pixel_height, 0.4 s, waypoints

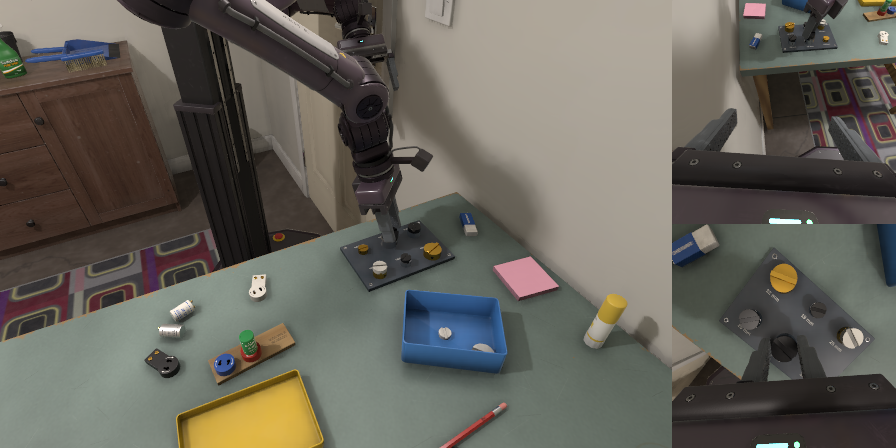R 80 503 585, 24 97 -9, -36 0 -93, 31. L 63 373 939, 19 66 -73, -97 4 -22, 110. Camera 548, -3 64 77, 100 5 0

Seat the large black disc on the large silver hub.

R389229044500500500469 L370088175
